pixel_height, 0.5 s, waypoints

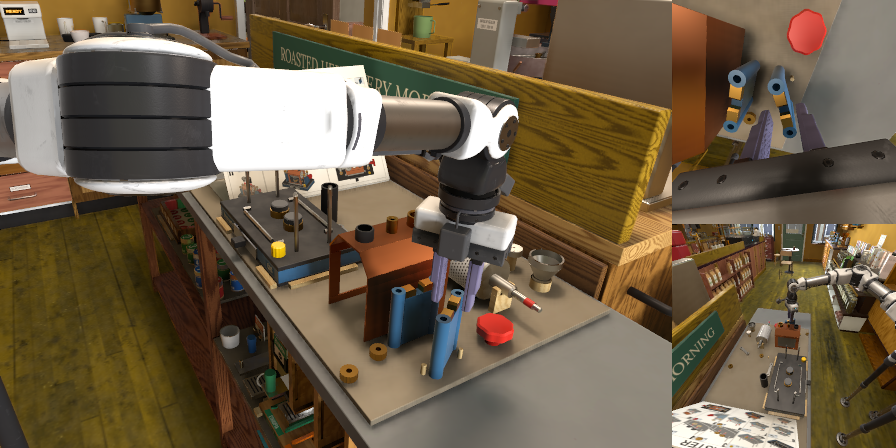R 159 375 534, 0 100 0, 87 0 -50, 30. Base. Camera 494, 1 46 89, 100 -2 0

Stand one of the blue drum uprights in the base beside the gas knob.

R449312092500497499500
